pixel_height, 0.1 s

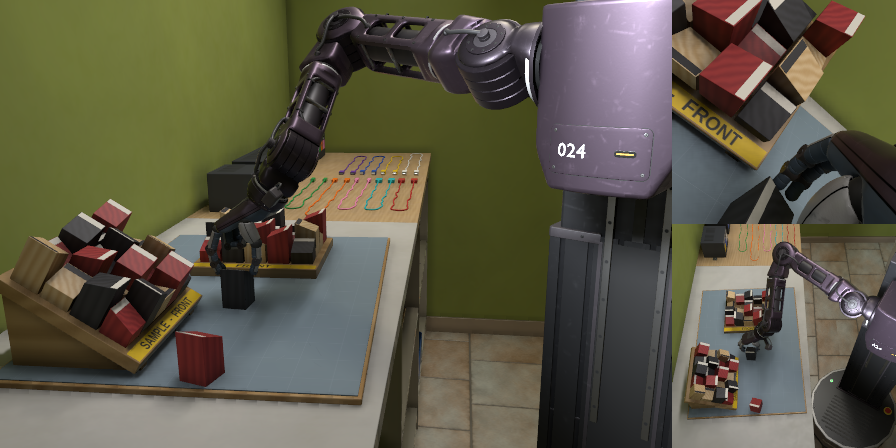R -165 319 960, 0 100 0, -97 0 24, 43, tips 12 12 104, 20 67 105, 6 67 105, -9 34 55, -18 33 50. Base. Camera 393, -1 25 97, 100 2 0

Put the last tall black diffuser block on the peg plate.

R236270068500500500492t500504500i500495500m500495500r500500500l500499499 B500500500
